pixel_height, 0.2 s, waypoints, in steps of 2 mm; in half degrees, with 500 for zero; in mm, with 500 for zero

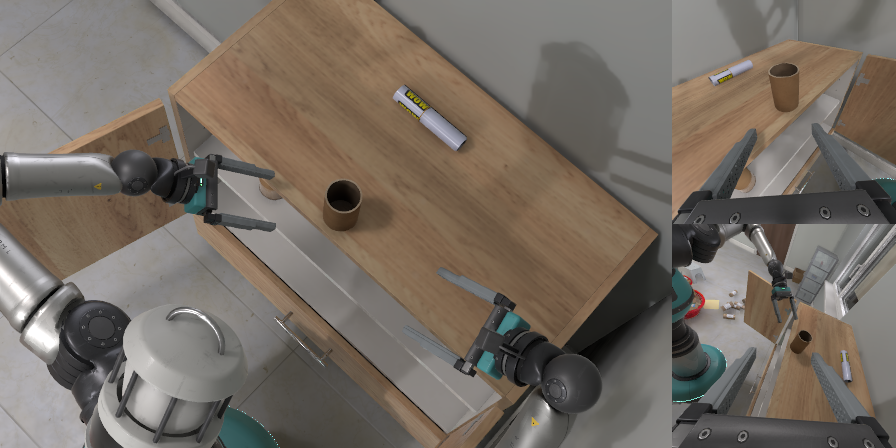R 191 1123 300, -63 54 56, 51 -26 82, 80. L -39 1310 521, 85 52 4, 4 0 -100, 80. Camera 2166, 5 94 34, 100 -6 0

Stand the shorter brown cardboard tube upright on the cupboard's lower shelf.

R429303521 L287192443500512502500
